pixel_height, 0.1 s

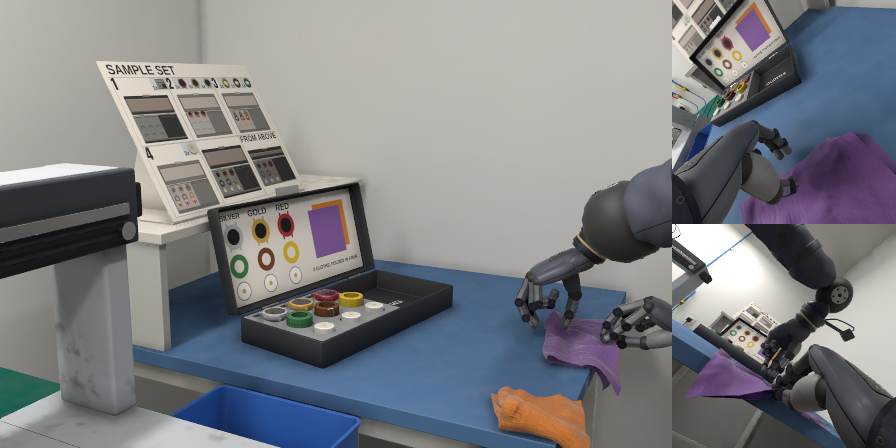R 449 415 1094, -78 47 41, -42 -88 22, 0, tips 12 40 125, 24 48 125, 4 51 127, -10 43 56, -22 42 51. L 360 400 1138, 0 100 0, 94 0 -35, 31, tips 15 -23 124, 24 -69 125, 6 -69 125, -10 -40 66, -21 -39 59. Base. Camera 432, 0 20 98, 100 0 0

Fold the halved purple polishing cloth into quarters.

R609336018t505522492i497491497m501489495r500500500l501500500 L545321027500500500495t500498500i500502500m500502500r500500500l501499499 B500500500
